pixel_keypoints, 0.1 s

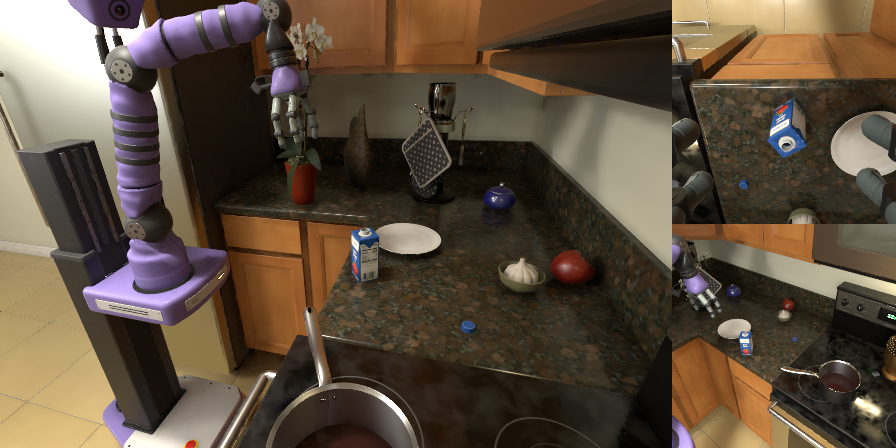R -85 -202 799, 18 93 31, 29 -35 89, 95, tips 18 -57 147, 18 54 147, -18 54 147, -18 -54 147. Camera 499, -3 -90 -43

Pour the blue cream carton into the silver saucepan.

R461318523471400512486392504t500507500i500496500m500496500r500504500
